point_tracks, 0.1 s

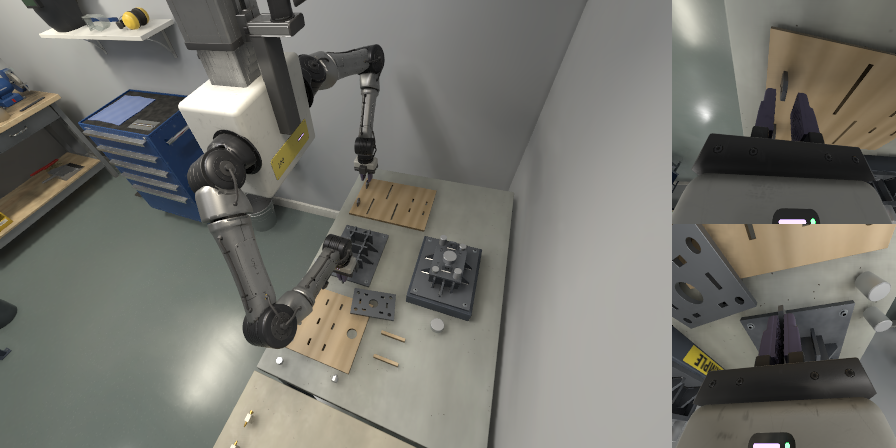R 28 183 1094, 14 64 76, -91 -22 35, 6. L 143 -217 1414, 14 63 76, 91 23 -35, 22. Base. Camera 1022, -13 -63 -76
0: (338.4, 255.7, 1.003)
1: (346.0, 275.2, 1.090)
2: (339.5, 273.2, 1.099)
10: (364.4, 155.2, 1.322)
11: (370.3, 176.8, 1.406)
12: (361.7, 175.2, 1.421)
base: (0.000, 0.000, 0.000)

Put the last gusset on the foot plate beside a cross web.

0: (340.9, 247.1, 1.035)
1: (347.5, 266.6, 1.122)
2: (342.5, 265.1, 1.129)
10: (364.4, 155.3, 1.322)
11: (370.3, 176.9, 1.406)
12: (361.7, 175.3, 1.421)
